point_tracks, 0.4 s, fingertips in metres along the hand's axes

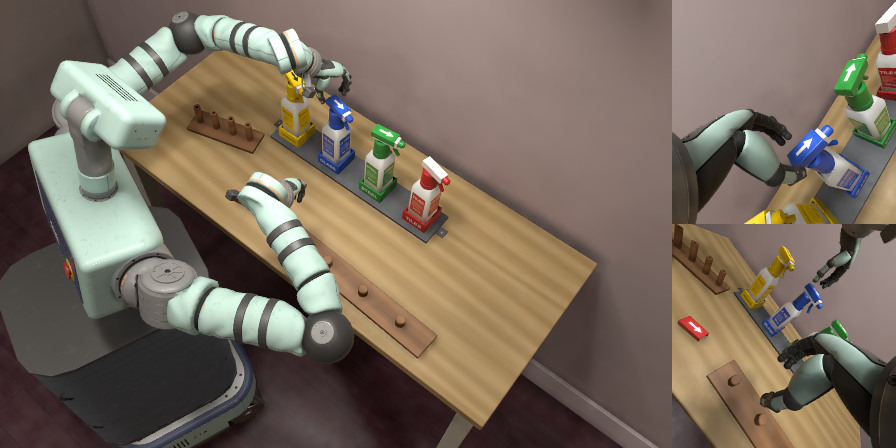R -100 -36 1420, -1 53 85, 49 -74 46, 46, tips 12 10 105, 21 69 106, 6 69 105. L -8 -294 1500, 2 51 86, -83 49 -27, 39, tips 13 -13 104, 21 -65 105, 7 -66 105. Base. Camera 1385, 0 -52 -85
0: (285.3, 173.3, 1.318)
1: (280.4, 217.7, 1.404)
2: (296.5, 195.1, 1.435)
3 thumb: (0.012, 0.010, 0.105)
4 index: (0.021, 0.069, 0.106)
5 middle: (0.006, 0.069, 0.105)
10: (330.4, 54.7, 1.397)
11: (320.7, 99.1, 1.492)
12: (342.5, 87.7, 1.508)
13 thumb: (0.013, -0.013, 0.104)
14 index: (0.021, -0.065, 0.105)
15 middle: (0.007, -0.066, 0.105)
base: (0.000, 0.000, 0.000)

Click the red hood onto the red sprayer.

0: (263.4, 167.8, 1.402)
1: (260.4, 209.8, 1.489)
2: (275.9, 188.4, 1.519)
4 index: (0.020, 0.069, 0.106)
10: (289.8, 35.9, 1.389)
11: (280.9, 80.6, 1.485)
12: (306.1, 72.5, 1.497)
13 thumb: (0.013, -0.011, 0.104)
14 index: (0.020, -0.066, 0.105)
15 middle: (0.006, -0.066, 0.105)
